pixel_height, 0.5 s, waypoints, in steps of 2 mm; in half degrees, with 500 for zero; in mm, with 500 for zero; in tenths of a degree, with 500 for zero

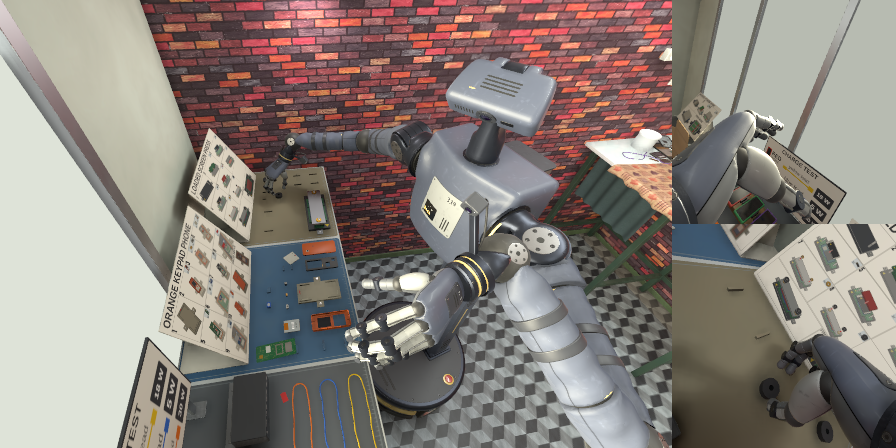R -243 907 1079, -3 100 1, -78 -1 -63, 43, tips 15 18 124, 24 76 125, 6 76 125, -10 40 66, -21 39 59. L 44 396 220, -92 38 9, 24 35 91, 96, tips 15 12 123, 21 -106 124, 4 -106 125, -13 -107 122, -28 -104 102. Base. Camera 1805, 1 72 69, 100 -1 0

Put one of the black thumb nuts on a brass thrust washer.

R277193433499500497501t500500500i500500500m500500500r500500500l500500500 L363307704 B500500500
